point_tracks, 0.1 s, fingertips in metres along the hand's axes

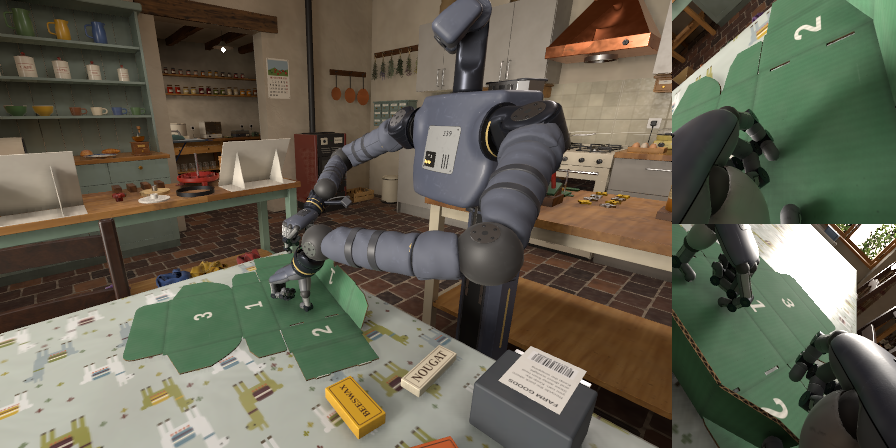R -112 86 990, -15 98 9, -60 -1 -80, 34, tips 16 13 110, 15 80 110, 6 44 74, -10 40 66, -21 39 60. L -99 196 817, -1 95 31, 73 22 -65, 26, tips 16 -19 106, 16 -75 107, 6 -43 74, -10 -40 66, -21 -39 60. Base. Camera 433, -1 -95 -30
0: (302.2, 211.9, 0.978)
1: (302.8, 252.0, 1.012)
2: (290.0, 253.0, 0.968)
3 thumb: (0.016, 0.013, 0.110)
4 index: (0.015, 0.080, 0.110)
5 middle: (0.006, 0.044, 0.074)
6 ring: (-0.010, 0.040, 0.066)
7 little: (-0.021, 0.039, 0.060)
10: (292.3, 258.8, 0.780)
11: (300.2, 308.1, 0.802)
12: (287.9, 301.1, 0.832)
13 thumb: (0.016, -0.019, 0.106)
14 index: (0.016, -0.075, 0.107)
15 middle: (0.006, -0.043, 0.074)
16 ring: (-0.010, -0.040, 0.066)
17 little: (-0.021, -0.039, 0.060)
base: (0.000, 0.000, 0.000)

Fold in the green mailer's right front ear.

0: (292.6, 213.4, 0.947)
1: (293.5, 254.7, 0.980)
2: (280.0, 255.9, 0.937)
3 thumb: (0.015, 0.013, 0.110)
7 little: (-0.021, 0.039, 0.059)
10: (292.9, 267.0, 0.785)
11: (302.7, 316.5, 0.804)
12: (288.3, 308.1, 0.839)
13 thumb: (0.016, -0.015, 0.109)
14 index: (0.014, -0.084, 0.111)
